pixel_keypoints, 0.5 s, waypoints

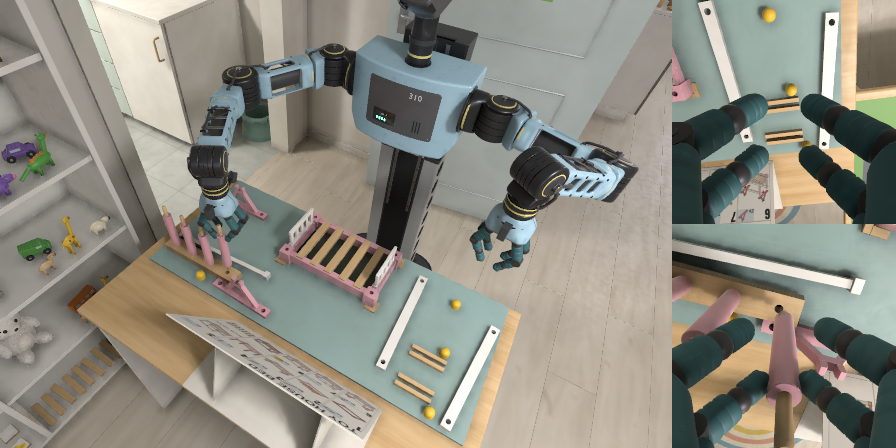R -277 17 1014, -5 68 73, 97 22 -14, 34, tips 19 -25 131, 19 25 131, -19 16 129, -19 -16 129. L 322 64 832, -5 67 74, 78 49 -39, 19, tips 19 17 131, 19 -17 131, -19 -18 131, -19 18 131. Base. Camera 961, 5 -67 -74

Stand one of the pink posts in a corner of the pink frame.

R432437433423491438449497440t500500500i500500500m500483492r500517492 L677485500666553499646537502t500500500i500500500m500500500r500500500 B500500500
